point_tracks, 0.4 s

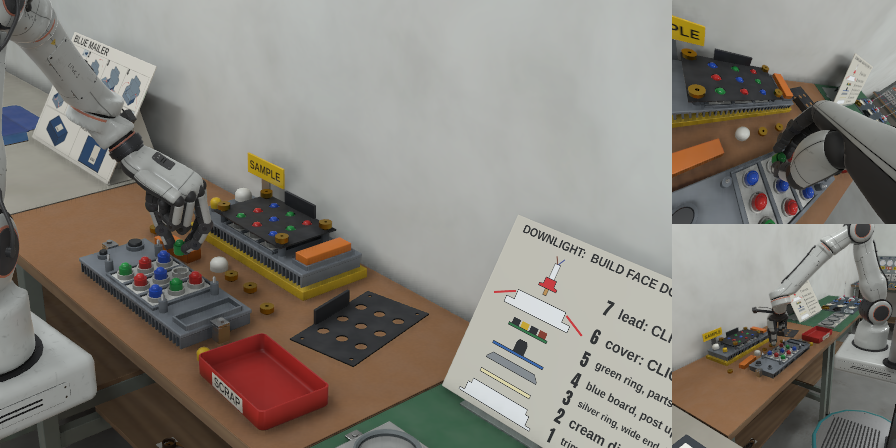R -293 30 1889, -1 90 43, 98 9 -16, 14, tips 22 48 177, 34 82 177, 9 84 179, -15 61 80, -31 60 72. Base. Camera 909, 1 -91 -41
0: (174.8, 179.8, 1.838)
1: (169.5, 238.3, 1.891)
2: (186.9, 239.9, 1.886)
3: (0.022, 0.048, 0.177)
4: (0.034, 0.082, 0.177)
5: (0.009, 0.084, 0.179)
6: (-0.015, 0.061, 0.080)
7: (-0.031, 0.060, 0.072)
base: (0.000, 0.000, 0.000)

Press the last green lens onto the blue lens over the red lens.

0: (174.0, 193.0, 1.838)
1: (172.5, 251.7, 1.890)
2: (182.8, 252.8, 1.886)
3: (0.020, 0.057, 0.174)
4: (0.033, 0.079, 0.177)
5: (0.009, 0.077, 0.176)
7: (-0.031, 0.059, 0.072)
